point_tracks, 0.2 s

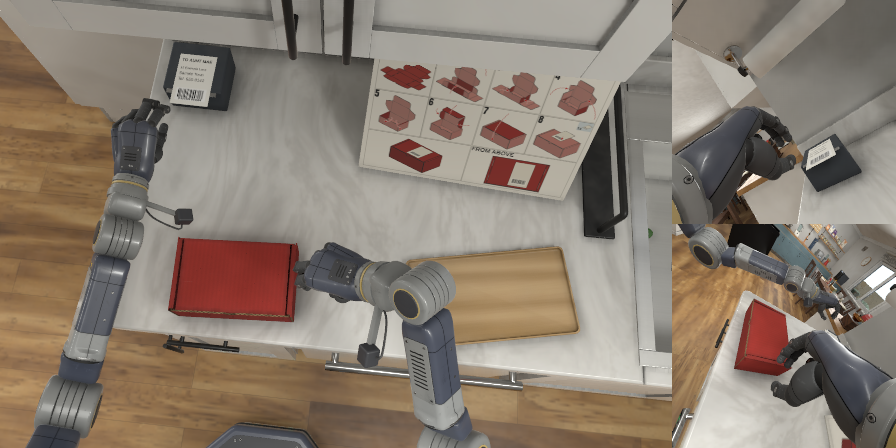R -23 105 934, -14 24 96, -91 -42 -2, 29, tips 15 25 124, 24 69 125, 6 69 125, -10 40 66, -22 39 59. L -317 -190 1027, 9 -59 80, -7 80 60, 20, tips 15 -29 124, 23 -64 126, 6 -64 125, -10 -40 66, -21 -39 60. Base. Camera 1990, 1 -30 -95
0: (330.2, 275.4, 0.819)
1: (334.5, 292.5, 0.935)
2: (307.5, 280.1, 0.934)
3: (0.015, 0.025, 0.124)
4: (0.024, 0.069, 0.125)
5: (0.006, 0.069, 0.125)
6: (-0.010, 0.040, 0.066)
7: (-0.022, 0.039, 0.059)
10: (136.3, 151.2, 0.931)
11: (162.2, 128.6, 1.039)
12: (159.6, 108.7, 1.015)
13: (0.015, -0.029, 0.124)
14: (0.023, -0.064, 0.126)
15: (0.006, -0.064, 0.125)
16: (-0.010, -0.040, 0.066)
17: (-0.021, -0.039, 0.060)
base: (0.000, 0.000, 0.000)

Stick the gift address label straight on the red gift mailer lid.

0: (333.8, 272.0, 0.824)
1: (337.4, 289.9, 0.940)
2: (310.3, 277.4, 0.939)
7: (-0.021, 0.039, 0.059)
10: (140.7, 149.1, 0.936)
11: (165.9, 127.0, 1.044)
12: (163.5, 107.2, 1.020)
14: (0.023, -0.065, 0.125)
15: (0.006, -0.063, 0.125)
16: (-0.010, -0.041, 0.066)
17: (-0.021, -0.039, 0.059)
base: (0.024, -0.010, 0.000)
